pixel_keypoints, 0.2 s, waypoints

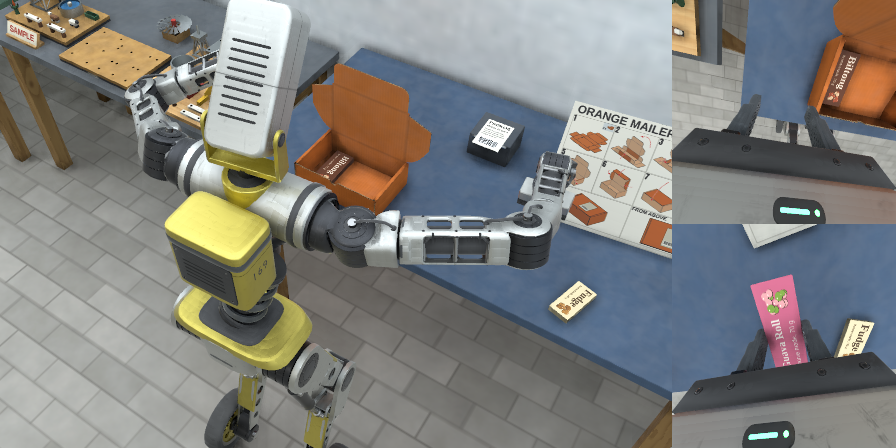R 477 -5 1548, 11 53 84, 86 37 -35, 47. L -165 -294 1718, 11 54 83, 83 42 -38, 62. Base. Camera 1285, -1 -66 -75

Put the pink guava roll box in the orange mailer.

R692437483672476483695490485 L427281500
